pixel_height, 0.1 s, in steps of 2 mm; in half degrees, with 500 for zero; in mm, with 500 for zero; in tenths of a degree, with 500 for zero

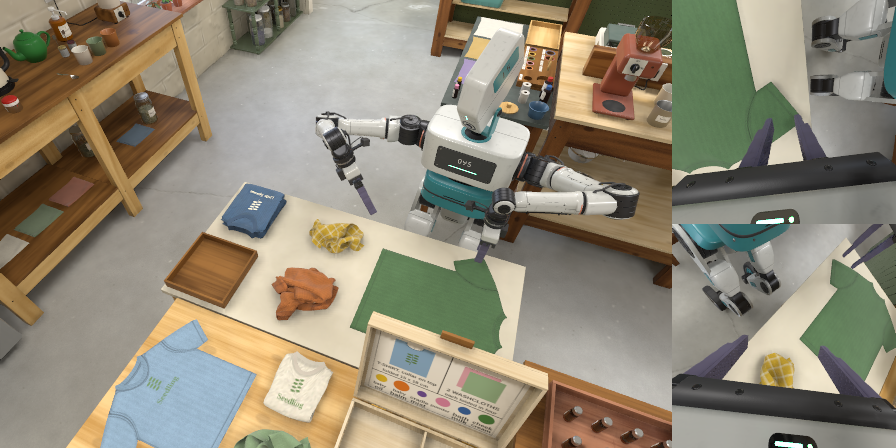R 109 1067 1005, 44 88 -19, 17 -30 -94, 128. L 485 1150 839, 0 100 0, 38 0 93, 38. Base. Camera 2018, 0 76 64, 100 0 0

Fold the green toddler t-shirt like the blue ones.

R372205475510503508500 L479253434500500500500 B500500500
